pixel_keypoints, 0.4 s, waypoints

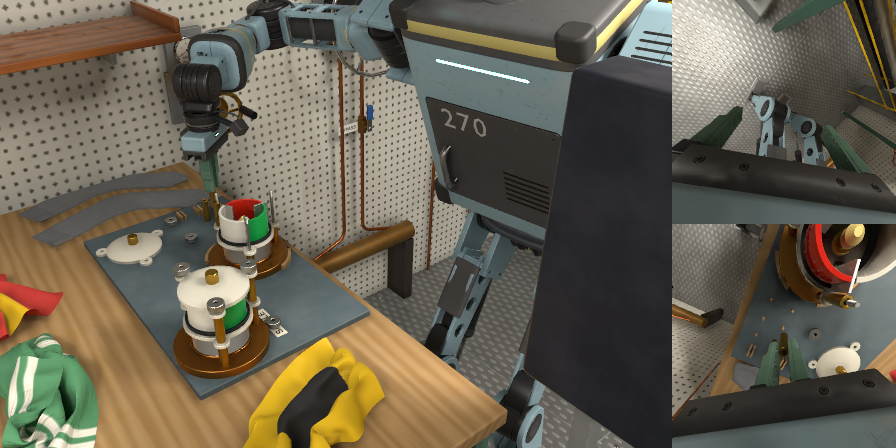R -250 -82 1269, 3 86 50, -23 50 -84, 13. L 389 254 1082, -24 75 62, -88 -43 18, 110. Base. Camera 1487, -3 -86 -51

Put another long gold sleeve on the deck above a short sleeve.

R392320444399405445399413448 L759652499689692499760745499 B500500500
